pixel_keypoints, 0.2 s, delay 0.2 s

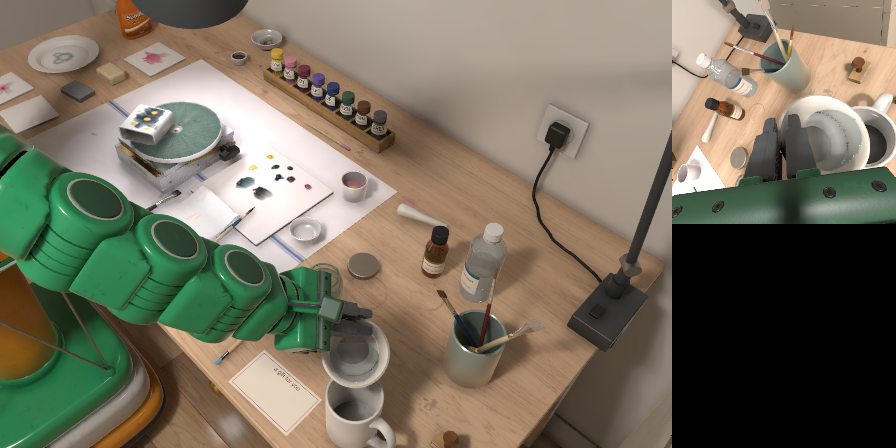R 30 130 790, 72 25 65, -2 94 -35, 11. Camera 1600, 2 -67 -74

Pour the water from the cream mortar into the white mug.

R453665471525646475524669488
